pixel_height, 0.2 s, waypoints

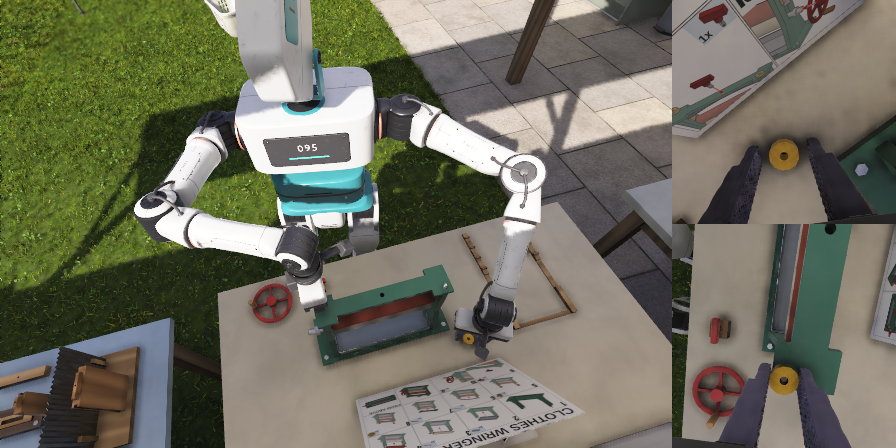R -110 739 268, 0 100 0, 24 0 -97, 29. L 293 1001 233, 0 100 0, -96 0 27, 49. Base. Camera 1017, -8 84 54, 100 9 0

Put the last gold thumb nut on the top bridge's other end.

R318299276500500500472 L468337016500500500460 B500500500
